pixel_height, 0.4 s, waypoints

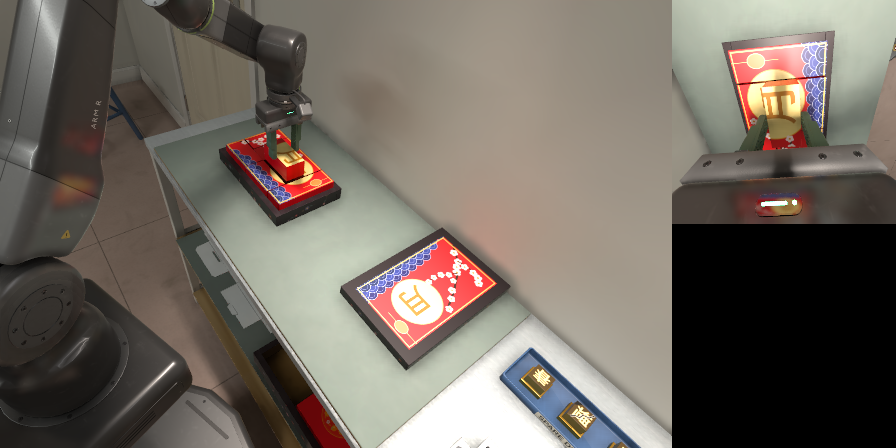R -66 551 739, 0 100 0, -80 0 -60, 48. Camera 668, 7 73 68, 100 -9 0

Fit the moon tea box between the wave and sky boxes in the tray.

R282150109495500496497
